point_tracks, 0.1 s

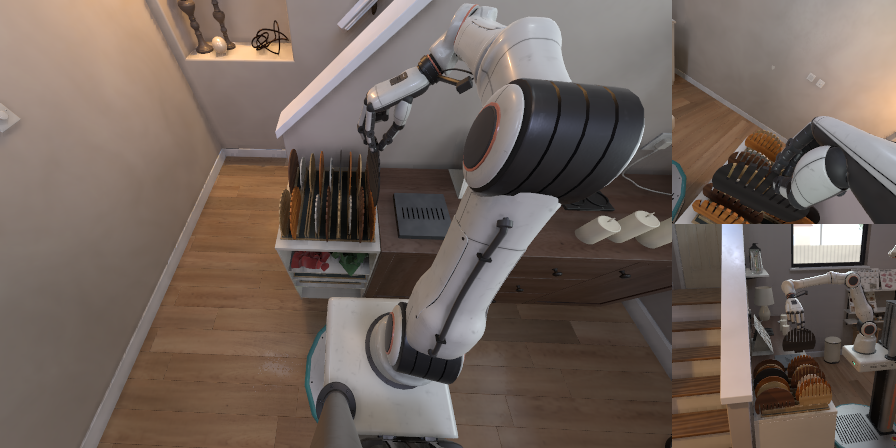R 119 -230 647, -8 60 79, -100 -7 -5, 0, tips 21 55 176, 34 76 178, 9 77 177, -14 61 79, -31 60 72. Base. Camera 811, 0 -54 -84
0: (387.3, 100.4, 0.552)
1: (379.6, 143.7, 0.647)
2: (372.7, 143.1, 0.647)
3: (0.021, 0.055, 0.176)
4: (0.034, 0.076, 0.178)
5: (0.009, 0.077, 0.177)
6: (-0.014, 0.061, 0.079)
7: (-0.031, 0.060, 0.072)
base: (0.000, 0.000, 0.000)

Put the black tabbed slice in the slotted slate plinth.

0: (406.4, 105.2, 0.567)
1: (396.6, 147.1, 0.662)
2: (389.9, 146.5, 0.662)
3: (0.022, 0.067, 0.172)
4: (0.033, 0.070, 0.176)
5: (0.009, 0.072, 0.175)
6: (-0.015, 0.060, 0.080)
